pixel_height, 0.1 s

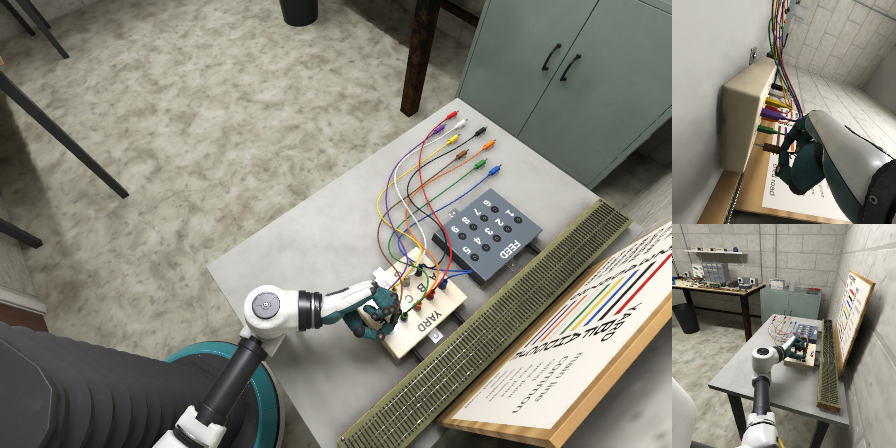R 75 608 123, 79 30 -53, 59 -18 78, 0, tips 17 38 106, 19 53 108, 7 45 63, -10 43 56, -22 42 51. Base. Camera 694, -4 88 47, 100 5 0

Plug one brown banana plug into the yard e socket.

R396327081500500500500t501506497i501494497m500500500r500499500l501499501
